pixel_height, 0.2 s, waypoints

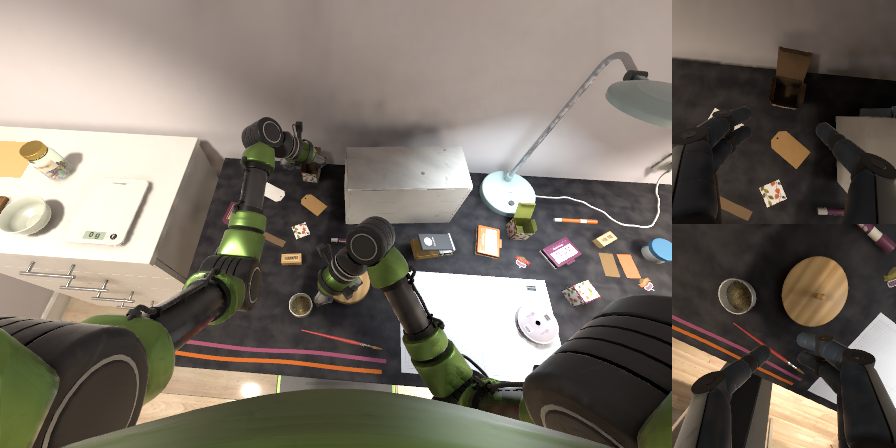R 4 721 193, 0 100 0, 84 0 54, 29, tips 0 -23 145, 12 22 147, -12 22 147. L -95 736 599, 3 91 41, 100 0 -8, 71, tips 0 45 145, 12 -44 147, -12 -44 147. Base. Head 0 62. Camera 874, 0 88 47, 100 0 0

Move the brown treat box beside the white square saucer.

R337292151500500500499t500500500i500500500m500500500 L306164112502511500501t500500500i500499500m500499500 B500500500
